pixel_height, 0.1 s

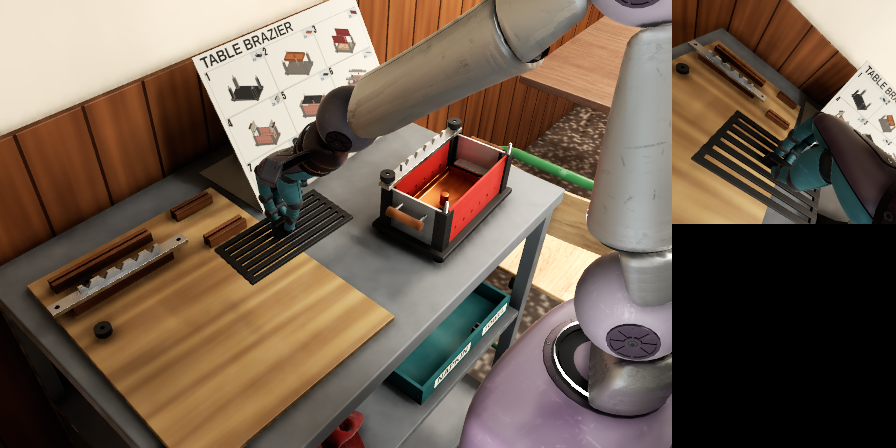R -79 579 685, 0 100 0, -72 0 69, 7, tips 15 34 126, 21 57 127, 3 55 126, -10 40 66, -21 39 60. Base. Camera 738, 0 65 76, 100 0 0

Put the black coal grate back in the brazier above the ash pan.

R324190176500498500493t499516495i499493497m501489494r500500500l500500500 B500500500
